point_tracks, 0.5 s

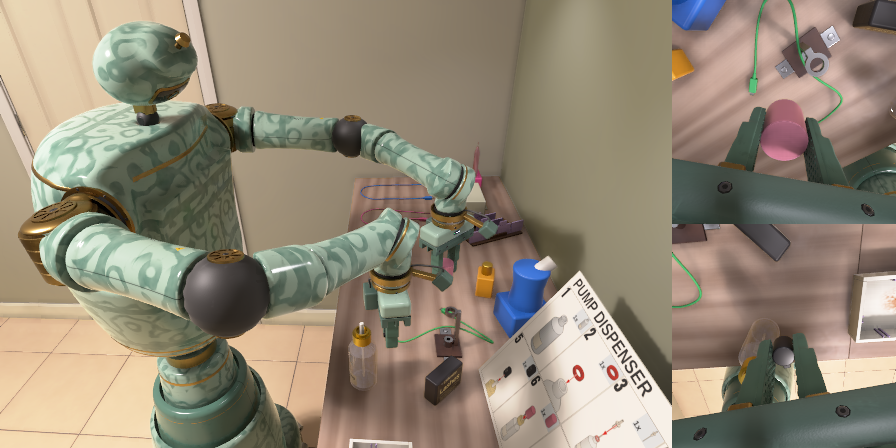R 97 199 790, 6 85 52, 6 51 -86, 18. L 231 98 941, 7 85 52, -80 35 -48, 35. Base. Camera 755, -6 -85 -52
0: (389.8, 281.5, 0.728)
1: (387.8, 326.7, 0.806)
2: (391.2, 342.2, 0.774)
10: (446.9, 220.7, 0.879)
11: (434.4, 274.3, 0.928)
12: (452.2, 263.8, 0.954)
base: (0.000, 0.000, 0.000)

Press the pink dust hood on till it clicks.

0: (390.1, 281.0, 0.729)
1: (388.1, 328.0, 0.804)
2: (390.9, 340.4, 0.777)
10: (447.1, 220.5, 0.880)
11: (435.6, 273.5, 0.930)
12: (451.4, 264.3, 0.954)
base: (-0.009, -0.010, -0.043)
